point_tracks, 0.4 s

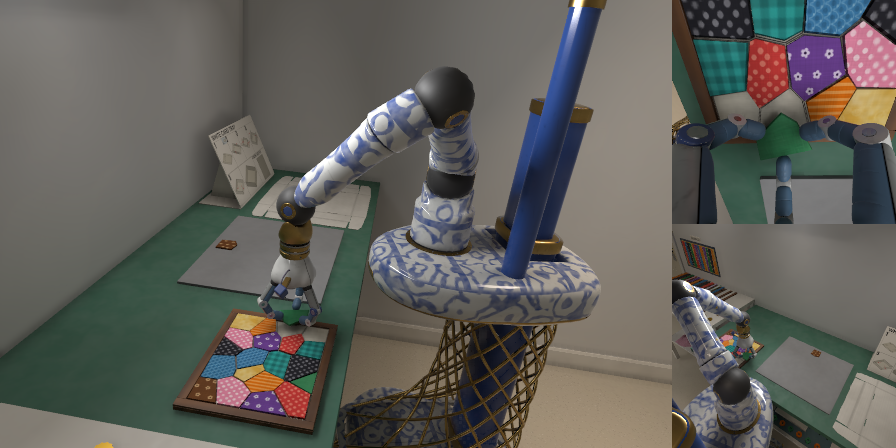R -92 195 957, -7 92 39, -76 -30 58, 41, tips 0 -31 132, 24 13 132, -25 14 133. Base. Camera 594, 9 -91 -40
0: (293.1, 265.6, 0.910)
1: (301.9, 322.0, 0.939)
2: (281.4, 309.8, 0.974)
3: (0.000, -0.031, 0.132)
4: (0.024, 0.013, 0.132)
5: (-0.025, 0.014, 0.133)
base: (0.000, 0.000, 0.000)

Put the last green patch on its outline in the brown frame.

0: (290.4, 272.1, 0.893)
1: (295.6, 328.6, 0.924)
2: (281.6, 318.0, 0.954)
3: (0.000, -0.027, 0.131)
4: (0.020, 0.011, 0.131)
5: (-0.019, 0.009, 0.130)
